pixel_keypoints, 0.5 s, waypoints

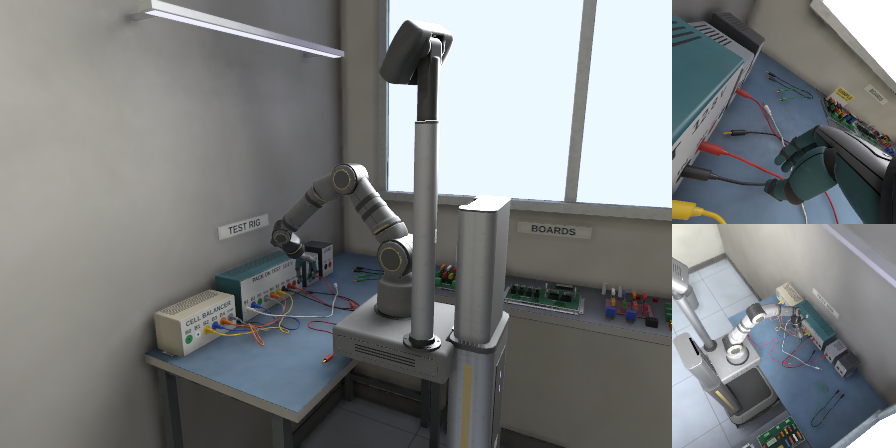R -111 193 1534, -9 96 27, 83 -8 55, 20, tips 13 23 105, 18 55 106, 4 56 106. Base. Camera 625, -2 -98 -22

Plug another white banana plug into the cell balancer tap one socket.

R498530589494573598502573583t500500500i499500500m500500500
